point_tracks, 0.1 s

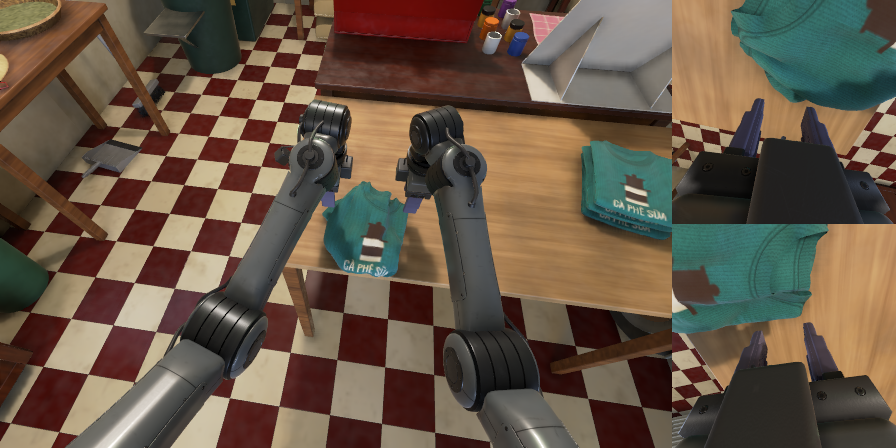R 167 -59 712, 1 45 89, 14 -89 44, 46. L -13 -73 722, 1 45 89, -14 88 -45, 47. Base. Head 8 58. Camera 1435, 0 -53 -85
0: (422.2, 163.4, 0.605)
1: (409.2, 209.4, 0.698)
2: (410.3, 184.3, 0.727)
10: (327.7, 156.8, 0.615)
11: (327.1, 203.3, 0.707)
12: (331.4, 178.5, 0.737)
base: (0.000, 0.000, 0.000)
head: (0.139, 1.011)

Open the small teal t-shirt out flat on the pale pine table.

0: (419.5, 165.5, 0.619)
1: (407.2, 211.9, 0.708)
2: (408.1, 187.7, 0.740)
10: (329.3, 159.3, 0.629)
11: (328.3, 206.2, 0.717)
12: (332.6, 182.4, 0.750)
head: (0.137, 1.011)
